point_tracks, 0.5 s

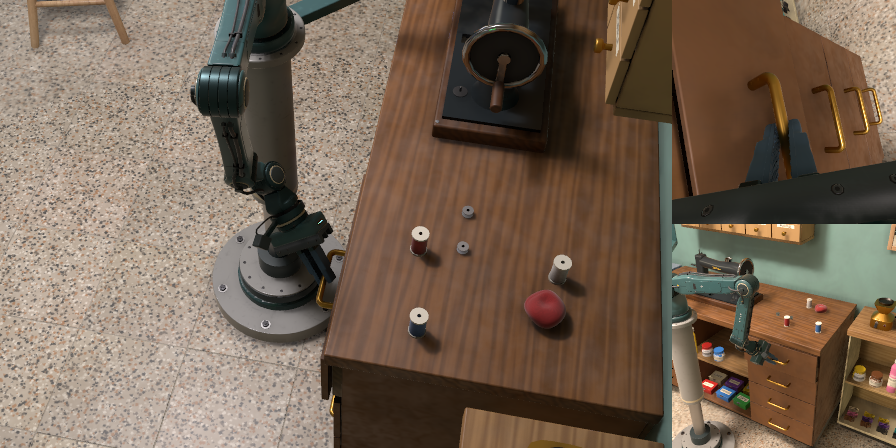R -21 100 1677, 48 84 26, -76 25 59, 12. Camera 2087, 0 -59 -81
0: (292.9, 222.4, 1.646)
1: (330.3, 273.8, 1.668)
2: (317.5, 277.4, 1.687)

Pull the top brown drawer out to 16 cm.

0: (262.6, 215.7, 1.648)
1: (294.2, 269.1, 1.680)
2: (285.9, 270.9, 1.691)
